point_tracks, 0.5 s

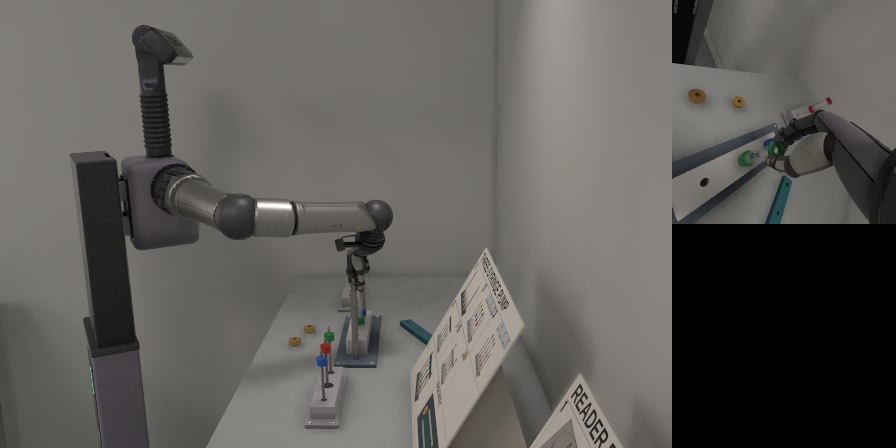R 50 139 1560, 4 98 21, -31 -18 93, 15, tips 12 25 105, 20 53 105, 6 52 105, -9 36 47. Base. Camera 604, -4 -98 -21
0: (355.0, 232.7, 1.535)
1: (359.5, 286.2, 1.544)
2: (354.3, 282.1, 1.576)
3: (0.012, 0.025, 0.105)
4: (0.020, 0.053, 0.105)
5: (0.006, 0.052, 0.105)
6: (-0.009, 0.036, 0.047)
base: (0.000, 0.000, 0.000)

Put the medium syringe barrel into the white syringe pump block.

0: (355.0, 233.1, 1.535)
1: (353.5, 285.5, 1.553)
2: (359.7, 283.5, 1.566)
3: (0.015, 0.040, 0.101)
4: (0.019, 0.047, 0.103)
5: (0.005, 0.046, 0.103)
